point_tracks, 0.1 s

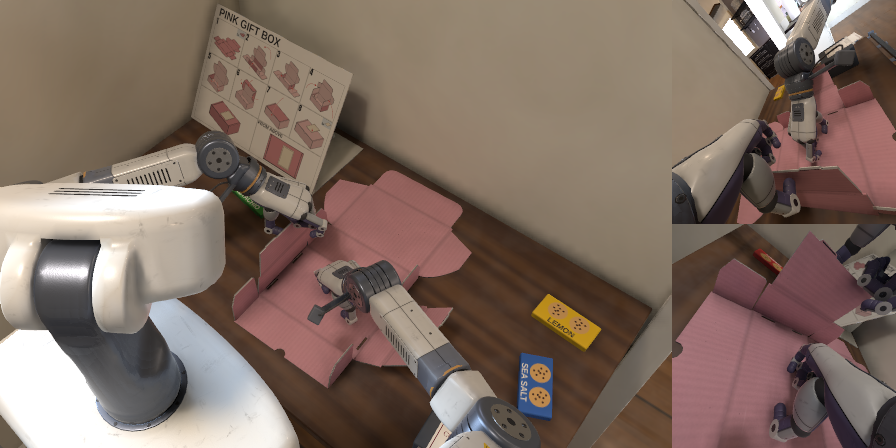R -1 157 1280, 2 61 79, -53 -67 52, 30, tips 14 15 107, 16 78 108, 6 44 74, -10 40 66, -21 39 59. L -70 23 1223, 18 63 76, -96 -6 28, 31, tips 16 -16 108, 16 -79 108, 6 -44 74, -10 -40 66, -21 -39 60. Base. Camera 1866, -1 -61 -79
0: (333.0, 269.7, 1.185)
1: (341.1, 313.4, 1.267)
2: (327.5, 294.4, 1.294)
3: (0.014, 0.015, 0.107)
4: (0.016, 0.078, 0.108)
5: (0.006, 0.044, 0.074)
6: (-0.010, 0.040, 0.066)
7: (-0.021, 0.039, 0.059)
10: (281.9, 192.4, 1.132)
11: (284.6, 234.6, 1.230)
12: (310.4, 236.4, 1.216)
13: (0.016, -0.016, 0.108)
14: (0.016, -0.079, 0.108)
15: (0.006, -0.044, 0.074)
16: (-0.010, -0.040, 0.066)
17: (-0.021, -0.039, 0.060)
base: (0.000, 0.000, 0.000)

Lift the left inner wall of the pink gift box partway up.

0: (332.9, 277.1, 1.199)
1: (339.9, 319.7, 1.282)
2: (327.2, 301.7, 1.307)
3: (0.022, 0.019, 0.110)
4: (0.015, 0.078, 0.109)
5: (0.006, 0.043, 0.074)
6: (-0.010, 0.040, 0.065)
10: (284.3, 181.6, 1.108)
11: (287.6, 225.9, 1.204)
12: (312.5, 227.3, 1.191)
13: (0.017, -0.019, 0.105)
15: (0.006, -0.043, 0.075)
16: (-0.010, -0.040, 0.067)
17: (-0.021, -0.038, 0.060)
